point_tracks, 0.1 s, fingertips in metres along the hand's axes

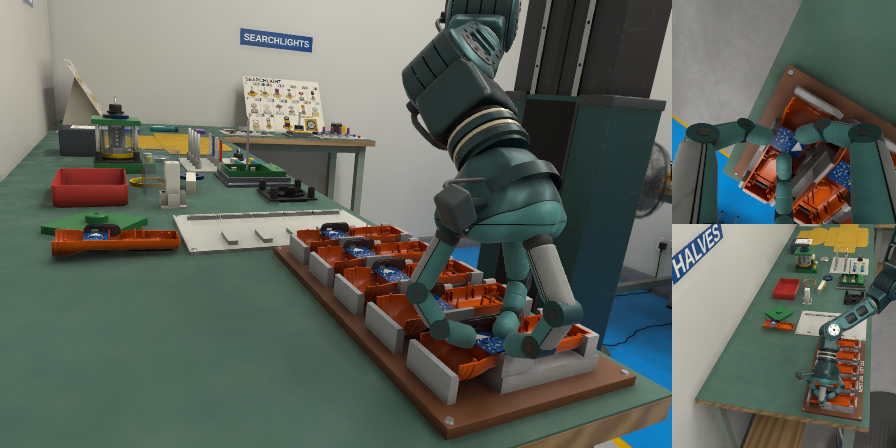R 130 102 389, 0 100 9, -40 -8 91, 29, tips 0 -22 135, 20 12 136, -20 12 136. Base. Camera 225, 8 -96 -27
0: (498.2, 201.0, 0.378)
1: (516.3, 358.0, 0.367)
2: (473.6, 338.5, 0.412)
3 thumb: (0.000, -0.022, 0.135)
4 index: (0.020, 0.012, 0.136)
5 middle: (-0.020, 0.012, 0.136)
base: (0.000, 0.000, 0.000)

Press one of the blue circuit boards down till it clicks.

0: (498.5, 199.3, 0.378)
1: (509.7, 353.2, 0.373)
2: (479.6, 339.7, 0.405)
3 thumb: (0.000, -0.023, 0.135)
4 index: (0.016, 0.010, 0.134)
5 middle: (-0.017, 0.009, 0.134)
